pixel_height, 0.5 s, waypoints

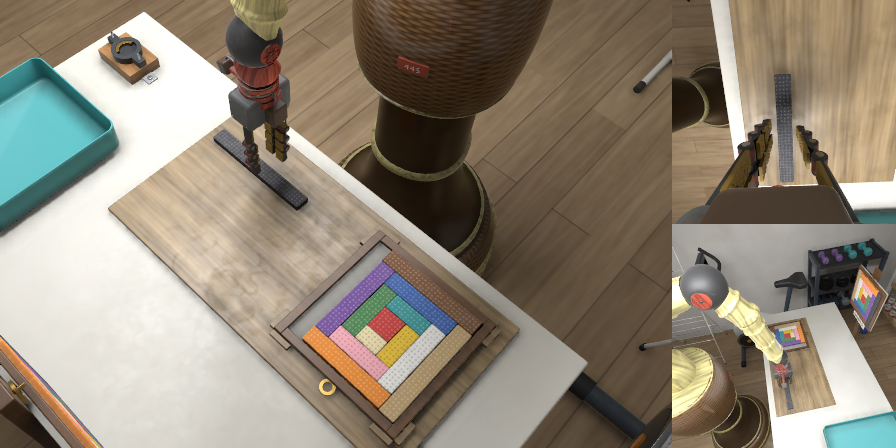R -92 1019 752, 1 100 -1, -69 0 -73, 39. Base. Camera 1093, 3 86 52, 100 -3 0

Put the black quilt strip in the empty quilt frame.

R257152065501500501500 B500500500
